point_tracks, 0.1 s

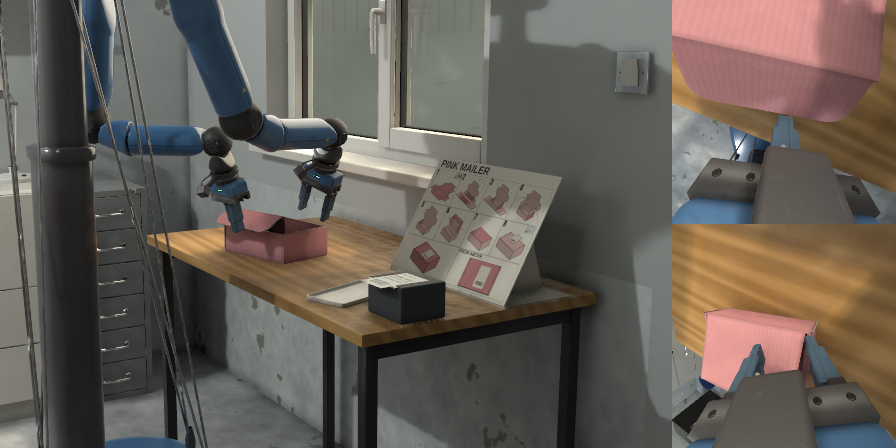R -57 -35 2562, -22 85 49, 81 43 -39, 60. L -244 6 2477, 19 91 37, 71 13 -69, 0. Base. Camera 1312, 0 -98 -18
0: (322.7, 168.4, 2.503)
1: (300.6, 202.6, 2.578)
2: (325.5, 215.9, 2.546)
10: (225.8, 180.7, 2.432)
11: (239.5, 225.9, 2.470)
12: (234.3, 224.8, 2.484)
base: (0.000, 0.000, 0.000)

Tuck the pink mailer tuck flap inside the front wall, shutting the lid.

0: (330.5, 171.8, 2.495)
1: (303.2, 200.3, 2.573)
2: (326.4, 217.8, 2.547)
10: (225.9, 180.9, 2.434)
11: (239.5, 226.1, 2.471)
12: (234.3, 225.1, 2.485)
